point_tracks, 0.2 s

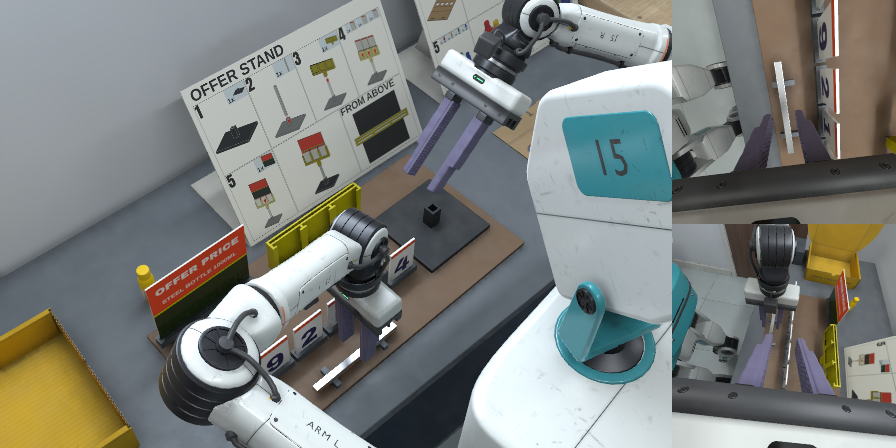R 126 -69 1146, -51 82 26, -67 -57 46, 36. L 32 179 1231, 1 63 78, -67 -57 47, 36. Base. Camera 1146, -1 -62 -78
0: (471.6, 101.6, 1.114)
1: (438.6, 185.3, 1.133)
2: (409.9, 163.6, 1.159)
10: (356.5, 297.1, 1.137)
11: (343.6, 329.5, 1.244)
12: (368.7, 353.1, 1.217)
base: (0.000, 0.000, 0.000)

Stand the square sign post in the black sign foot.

0: (471.6, 101.7, 1.115)
1: (438.6, 185.4, 1.133)
2: (409.9, 163.7, 1.159)
10: (355.7, 298.8, 1.143)
11: (342.9, 331.0, 1.249)
12: (368.0, 354.5, 1.223)
